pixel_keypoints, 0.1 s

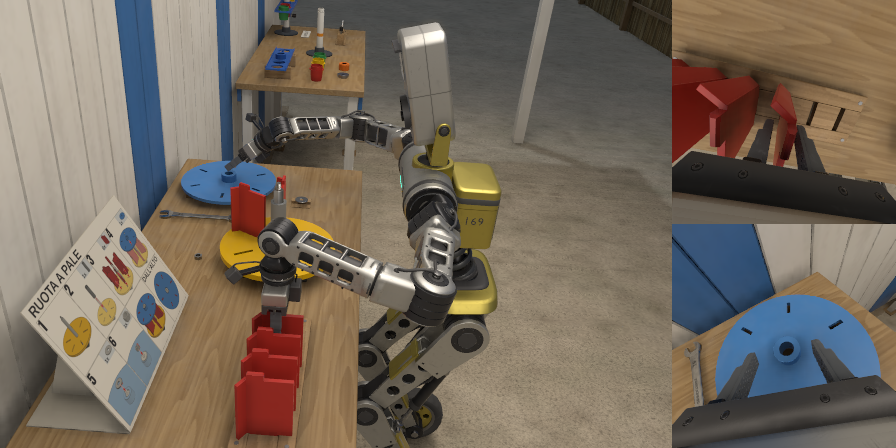R -313 -195 1953, -72 41 56, 38 -44 81, 74. L -117 206 1238, -6 87 49, 5 -49 87, 30. Base. Camera 1766, 6 -87 -50

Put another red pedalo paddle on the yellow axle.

R425379500 L441583503442645503439668503 B500500500
